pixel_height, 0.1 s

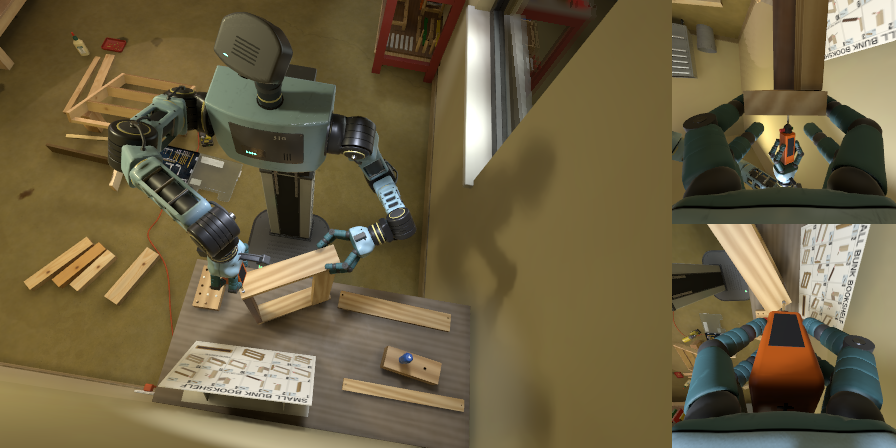R -162 860 253, 0 100 -3, -14 -3 -99, 34, tips 19 -23 130, 19 27 130, -19 24 130, -19 -25 131. L 58 1011 348, -88 34 -33, 35 0 -94, 61, tips 19 39 131, 19 -38 131, -19 -32 131, -19 32 131. Base. Camera 1441, 7 91 40, 100 -8 0

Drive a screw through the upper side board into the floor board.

R233274567502501500485t499540476i500444454m500446455r500555454 L326256430500500500496t500498500i500502500m500498500r500501500 B500500500
